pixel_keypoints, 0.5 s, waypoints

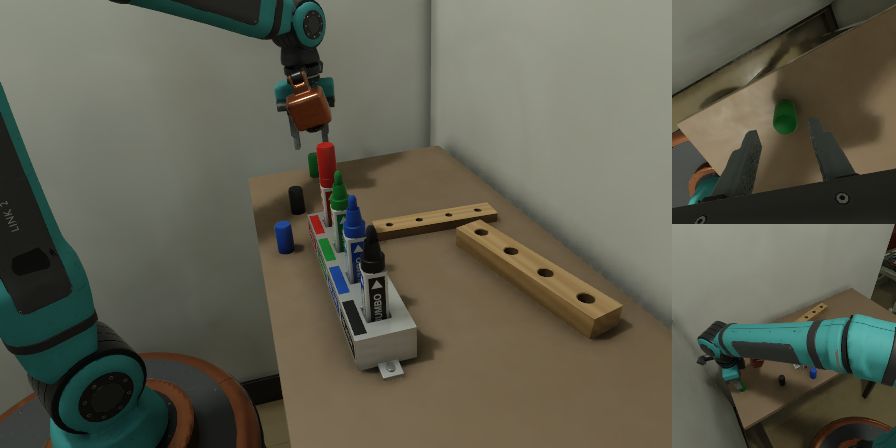R -50 -168 969, 9 86 49, 100 -7 -7, 46. Camera 402, -9 -87 -49

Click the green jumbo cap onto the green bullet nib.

R470315520462402519493399519
